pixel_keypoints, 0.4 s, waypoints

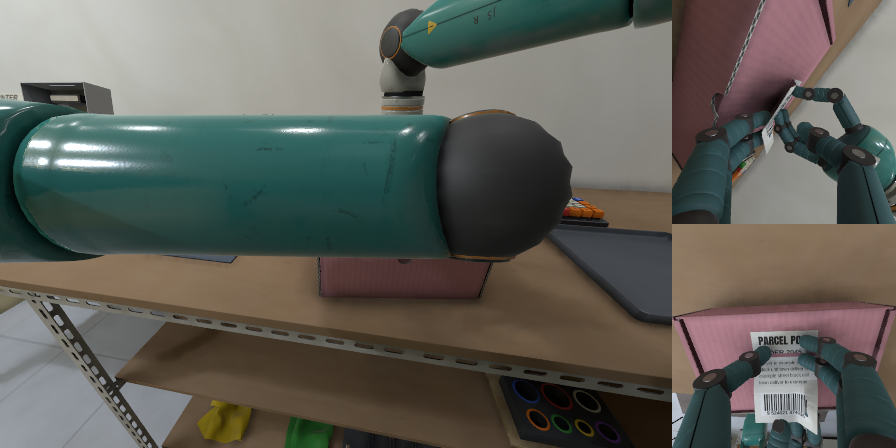R 95 -22 435, 1 89 46, 100 0 -2, 29, tips 0 -23 145, 12 24 146, -12 23 147. L 98 -15 363, 11 1 99, -47 -88 6, 28, tips 0 23 145, 12 -22 147, -12 -23 147. Base. Head 0 28. Camera 276, 0 -88 -47

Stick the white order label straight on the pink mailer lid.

R561383516538488512570488512t500499501i500500501m500499500 L587472504560463502574503503t500500500i500499500m500500500 B500500500
